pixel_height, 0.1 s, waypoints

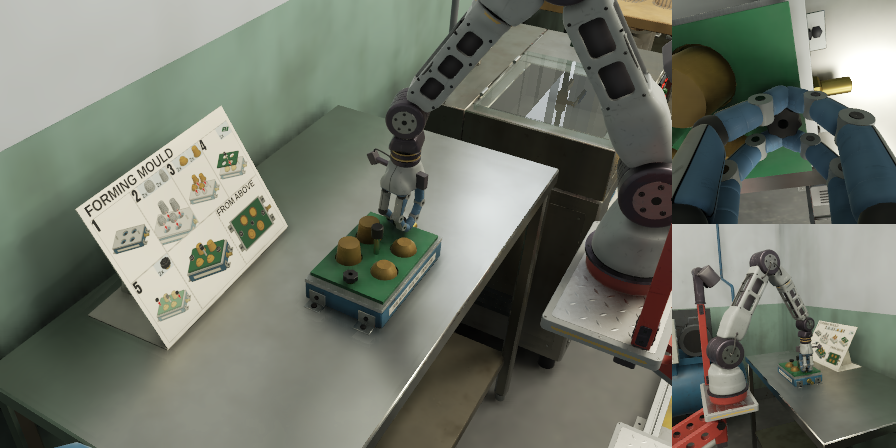R 135 904 1224, -1 100 0, 65 0 76, 0, tips 20 -1 143, 18 4 145, -18 2 144, -18 -5 145. Base. Camera 981, 0 60 80, 100 0 0

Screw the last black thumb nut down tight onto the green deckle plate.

R399220078500565500500t498511494i500476485m500479487r500523486 B500501500
